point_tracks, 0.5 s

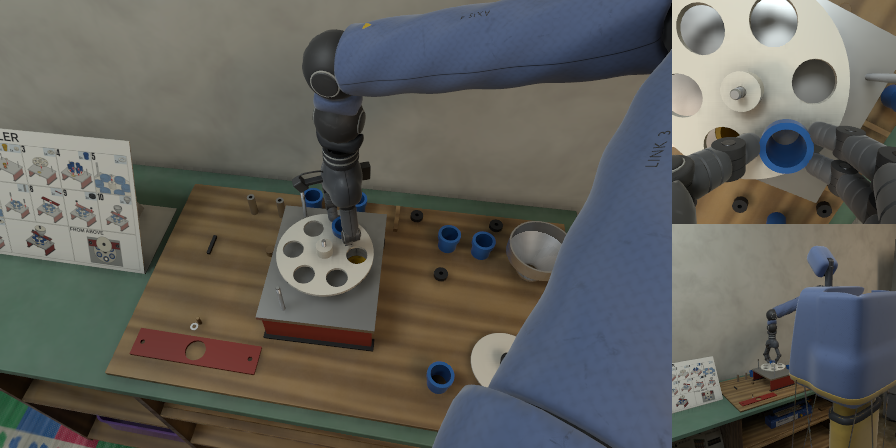R 16 0 934, 4 61 79, -22 -77 60, 39, tips 0 -31 176, 15 30 178, -15 30 178. Camera 907, -4 -61 -79
0: (341.1, 181.3, 0.839)
1: (346.5, 235.1, 0.916)
2: (339.6, 211.8, 0.951)
3: (0.000, -0.031, 0.176)
4: (0.015, 0.030, 0.178)
5: (-0.015, 0.030, 0.178)

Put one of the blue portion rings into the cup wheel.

0: (338.2, 169.8, 0.831)
1: (345.3, 226.4, 0.906)
2: (335.6, 200.8, 0.945)
3: (0.000, -0.035, 0.177)
4: (0.015, 0.034, 0.178)
5: (-0.015, 0.034, 0.178)
